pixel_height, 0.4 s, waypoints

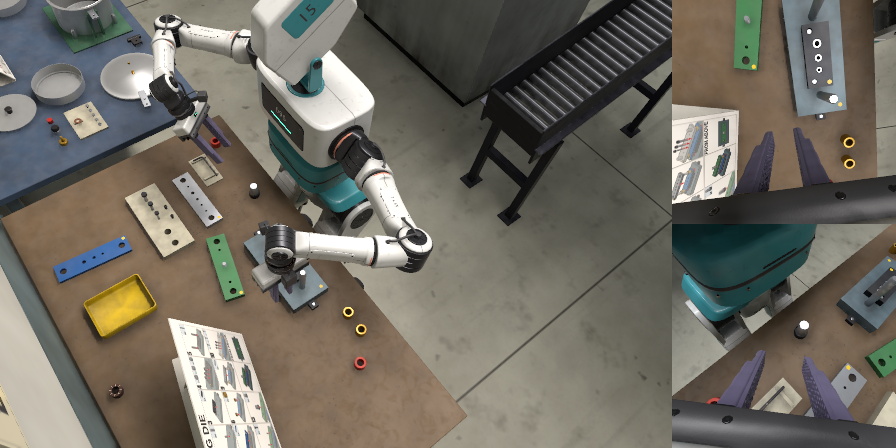R -252 1320 1036, 53 84 -14, -24 -1 -97, 55. L -47 1271 558, 0 100 0, 80 0 60, 29. Base. Camera 1453, 6 86 51, 100 -7 0

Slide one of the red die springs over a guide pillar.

R205132084500466484500 L280291182 B500500500
